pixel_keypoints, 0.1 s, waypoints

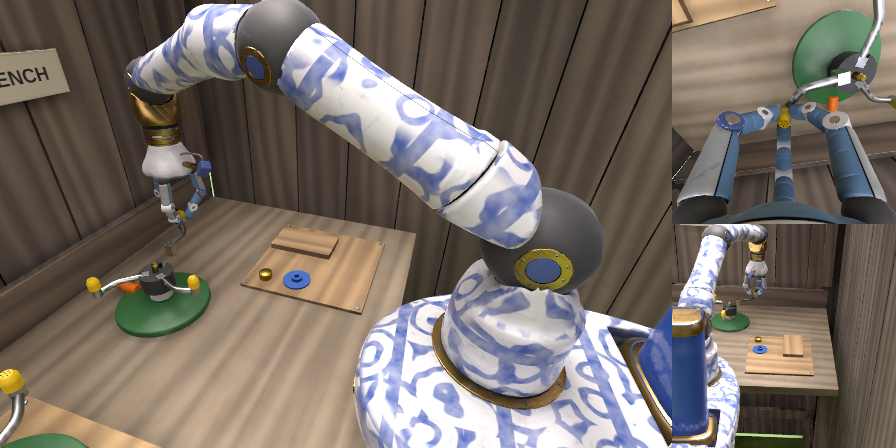R -311 -19 715, -2 87 50, -85 25 -47, 13, tips 0 -14 146, 13 7 146, -13 7 146. Base. Camera 506, 3 -85 -52

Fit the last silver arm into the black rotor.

R323403489342487487331490495t500507497i491494495m509495495 B500500500
